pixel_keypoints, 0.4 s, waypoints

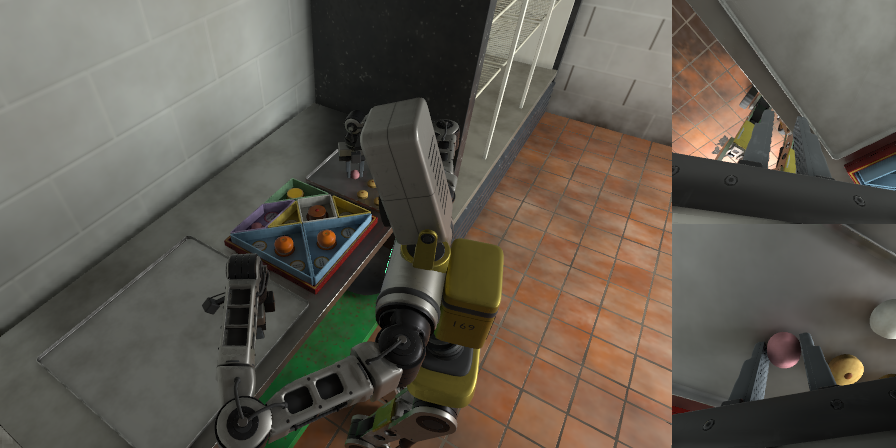R 66 -178 1613, 2 71 70, 100 -6 3, 33. L -175 237 1042, 2 71 70, -14 -70 70, 22. Base. Camera 1031, -1 -71 -70

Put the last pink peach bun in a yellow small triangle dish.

R518376494511420494524419494 B500500500
